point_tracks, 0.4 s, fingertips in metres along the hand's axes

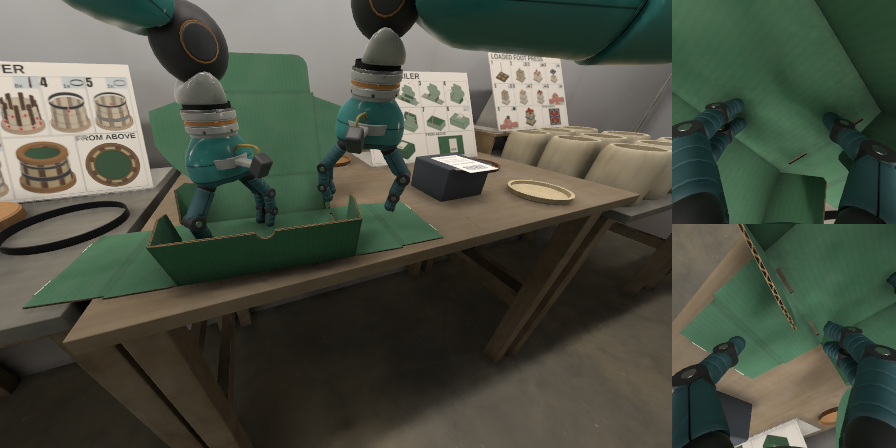R 39 -47 373, -5 76 65, -95 -23 19, 86, tips 0 -52 146, 12 50 147, -12 52 147. L -153 11 360, 0 85 52, -51 45 -73, 85, tips 0 52 146, 12 -51 147, -12 -50 147. Base. Head -15 31. Camera 994, 0 -86 -51
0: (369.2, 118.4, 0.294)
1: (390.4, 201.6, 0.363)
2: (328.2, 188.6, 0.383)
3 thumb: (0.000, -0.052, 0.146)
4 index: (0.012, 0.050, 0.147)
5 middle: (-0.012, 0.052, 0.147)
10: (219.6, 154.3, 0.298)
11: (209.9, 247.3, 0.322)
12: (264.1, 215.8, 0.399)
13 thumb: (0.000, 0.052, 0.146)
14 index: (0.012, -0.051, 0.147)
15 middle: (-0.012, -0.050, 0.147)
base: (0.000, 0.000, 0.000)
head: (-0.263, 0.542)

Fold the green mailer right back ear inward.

0: (377.4, 80.9, 0.300)
1: (395.3, 174.0, 0.355)
2: (332.4, 161.3, 0.377)
3 thumb: (0.000, -0.051, 0.145)
4 index: (0.012, 0.051, 0.147)
5 middle: (-0.012, 0.051, 0.147)
10: (220.9, 162.2, 0.302)
11: (215.6, 250.6, 0.331)
12: (261.4, 223.1, 0.398)
13 thumb: (0.000, 0.047, 0.147)
15 middle: (-0.012, -0.049, 0.147)
head: (-0.261, 0.542)
